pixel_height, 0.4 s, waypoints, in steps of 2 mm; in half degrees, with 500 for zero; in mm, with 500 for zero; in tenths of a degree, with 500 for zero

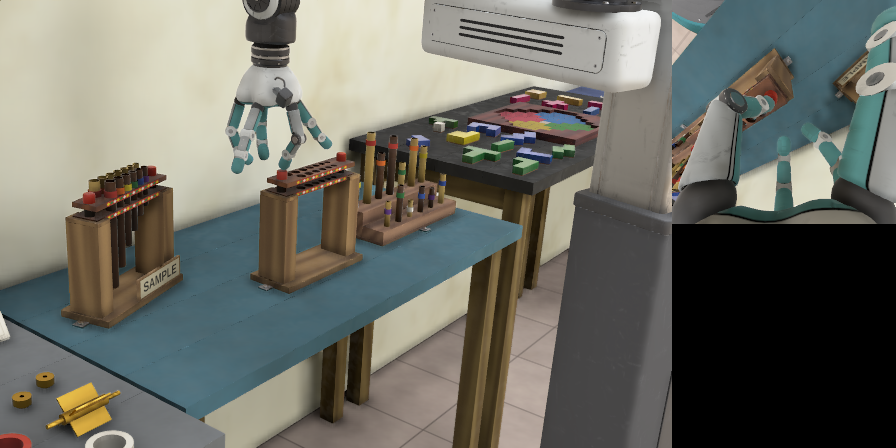R -89 396 1392, 0 100 0, -80 0 61, 47, tips 0 -32 147, 111 -36 130, 19 26 147, -18 25 146, -107 -35 134. Base. Camera 1223, 2 34 94, 100 -5 0

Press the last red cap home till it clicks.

R268165406500500500501t500501500i501500499m500501500r500500500l495499495
